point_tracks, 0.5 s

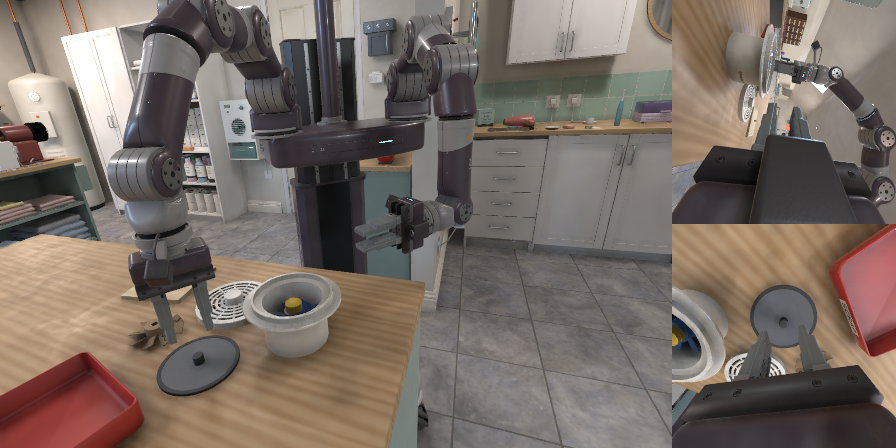R -215 148 492, 7 93 36, -85 24 -46, 39. L 52 26 613, -87 26 -42, -9 -92 -38, 21. Base. Camera 374, -7 -93 -36
0: (167.5, 250.2, 0.449)
1: (208.9, 316.7, 0.506)
2: (165.9, 332.3, 0.478)
10: (414.2, 220.4, 0.664)
11: (362.9, 227.2, 0.605)
12: (364.2, 247.4, 0.620)
base: (0.000, 0.000, 0.000)

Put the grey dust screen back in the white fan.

0: (175.6, 279.7, 0.464)
1: (214.8, 340.9, 0.521)
2: (173.6, 357.4, 0.494)
10: (414.1, 220.5, 0.663)
11: (362.8, 227.3, 0.605)
12: (364.1, 247.5, 0.620)
